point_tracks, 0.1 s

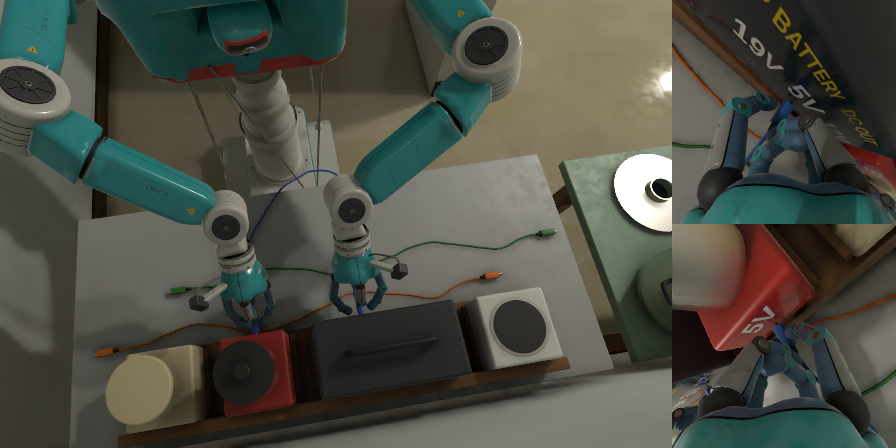R -145 174 760, 12 87 49, -12 -47 87, 0, tips 0 15 99, 11 0 124, 0 -15 77, -10 0 123. L 43 148 770, 12 86 49, 16 47 -87, 0, tips 0 -15 100, 20 0 123, 0 15 76, -20 0 124. Base. Camera 840, 1 -33 -94
0: (238.4, 266.0, 0.701)
1: (253.5, 324.8, 0.751)
2: (254.0, 317.2, 0.769)
3: (0.000, 0.015, 0.099)
4: (0.011, 0.000, 0.124)
5: (0.000, -0.015, 0.077)
6: (-0.010, 0.000, 0.123)
10: (352.1, 249.8, 0.711)
11: (359.9, 308.6, 0.762)
12: (357.6, 301.6, 0.779)
13: (0.000, -0.015, 0.100)
14: (0.020, 0.000, 0.123)
15: (0.000, 0.015, 0.076)
16: (-0.020, 0.000, 0.124)
base: (0.000, 0.000, 0.000)

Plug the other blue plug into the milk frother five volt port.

0: (238.3, 266.8, 0.701)
1: (253.4, 325.6, 0.751)
2: (253.9, 318.0, 0.768)
3: (0.000, 0.024, 0.086)
4: (0.019, 0.000, 0.124)
5: (0.000, -0.017, 0.079)
6: (-0.018, 0.000, 0.123)
10: (352.1, 249.9, 0.711)
11: (359.9, 308.8, 0.761)
12: (357.6, 301.6, 0.779)
13: (0.000, -0.024, 0.085)
15: (0.000, 0.017, 0.080)
